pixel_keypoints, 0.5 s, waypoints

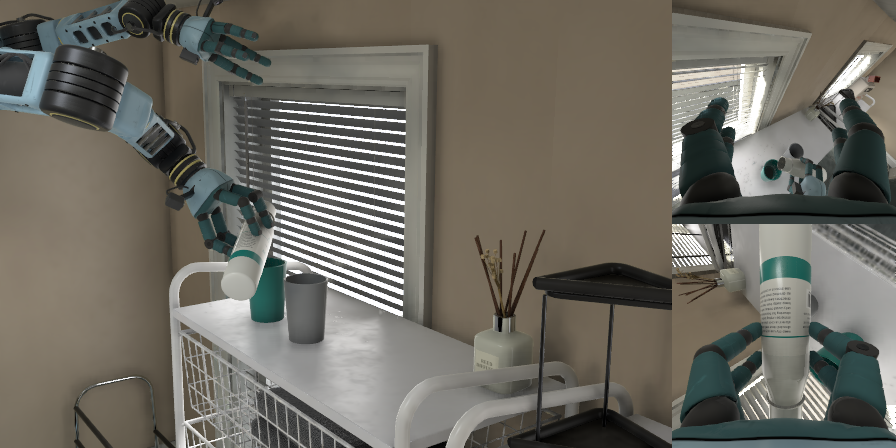R -138 21 1275, 70 71 -10, -58 64 50, 43, tips 19 -28 130, 19 31 131, -19 33 131, -19 -30 131. L -145 -291 1382, 91 39 -12, -8 -13 -99, 112, tips 19 66 131, 19 -66 131, -19 -66 131, -19 66 131. Camera 1287, 0 -98 -20

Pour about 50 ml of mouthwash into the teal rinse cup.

R360413462425478487410497491t500516496i500474493m500473493r500525493 L357216500
